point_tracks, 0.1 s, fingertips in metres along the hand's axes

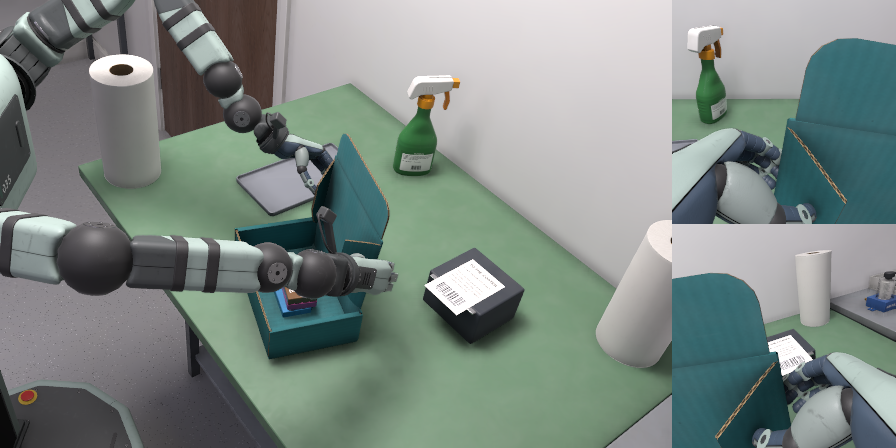R 53 65 1199, -6 -10 99, 97 24 8, 34, tips 11 16 104, 17 63 105, 4 64 105, -11 64 102. L -22 -72 1350, 41 91 -7, -71 27 -65, 35, tips 12 -16 104, 18 -63 105, 3 -64 106, -10 -63 102. Base. Camera 1017, 10 -74 -66
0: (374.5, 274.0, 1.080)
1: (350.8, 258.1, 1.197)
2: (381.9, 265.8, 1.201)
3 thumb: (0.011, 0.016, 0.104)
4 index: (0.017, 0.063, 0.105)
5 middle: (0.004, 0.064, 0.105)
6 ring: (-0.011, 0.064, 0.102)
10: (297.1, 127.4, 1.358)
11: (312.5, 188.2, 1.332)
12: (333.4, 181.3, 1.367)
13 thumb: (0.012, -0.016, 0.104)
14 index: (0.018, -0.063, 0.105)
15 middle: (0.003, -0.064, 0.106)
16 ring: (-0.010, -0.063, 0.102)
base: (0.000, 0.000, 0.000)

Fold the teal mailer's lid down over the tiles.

0: (372.3, 269.5, 1.087)
1: (354.2, 255.3, 1.204)
2: (374.9, 260.4, 1.207)
3 thumb: (0.013, 0.027, 0.104)
4 index: (0.017, 0.053, 0.105)
5 middle: (0.004, 0.054, 0.105)
6 ring: (-0.011, 0.053, 0.102)
10: (298.6, 129.6, 1.353)
11: (317.0, 189.7, 1.332)
12: (332.4, 184.5, 1.358)
13 thumb: (0.013, -0.027, 0.104)
14 index: (0.018, -0.052, 0.105)
15 middle: (0.003, -0.063, 0.105)
16 ring: (-0.010, -0.053, 0.102)
